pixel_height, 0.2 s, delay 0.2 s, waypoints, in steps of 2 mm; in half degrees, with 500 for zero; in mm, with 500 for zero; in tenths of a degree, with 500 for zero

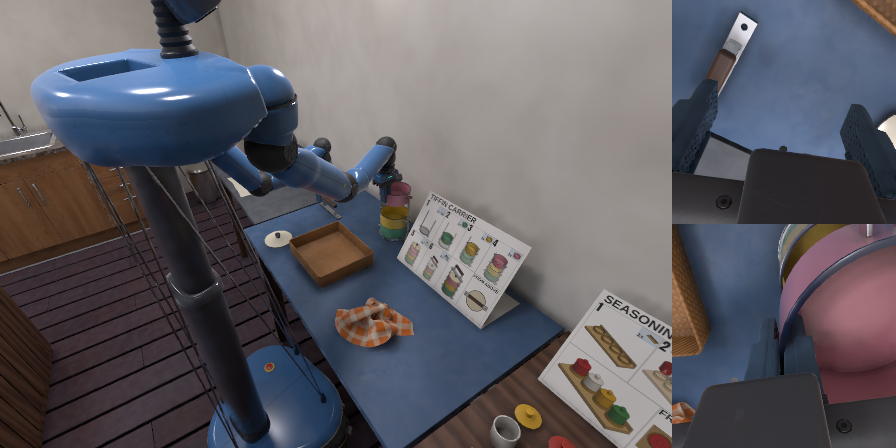R 155 727 1219, 0 100 0, 81 0 59, 7. L -92 769 1362, 0 100 1, -60 0 -80, 94. Base. Camera 1749, -4 57 82, 100 6 0

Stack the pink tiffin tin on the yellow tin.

R384200506500501500494 L325192490501499500500 B500500500
